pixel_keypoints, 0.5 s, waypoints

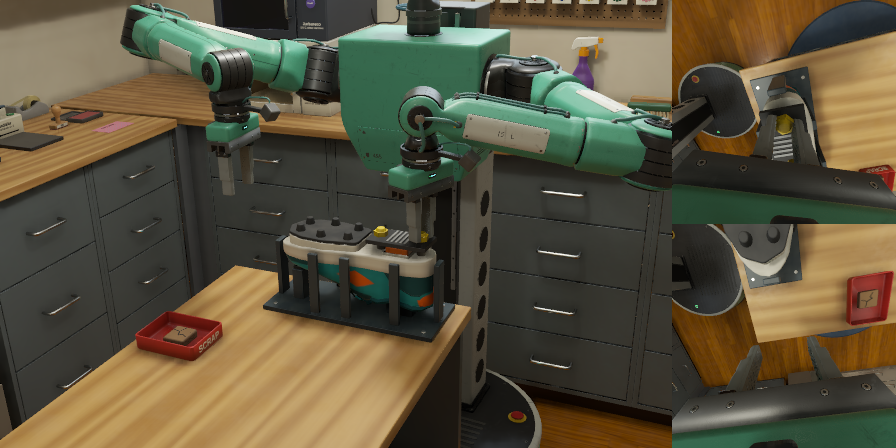R -181 -76 1473, 4 93 37, -41 35 -84, 58. L 144 14 1349, 4 93 37, -75 27 -60, 21. Base. Camera 1547, -4 -93 -37

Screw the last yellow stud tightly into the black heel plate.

R396343500 L584410500578510512589512487 B500500500
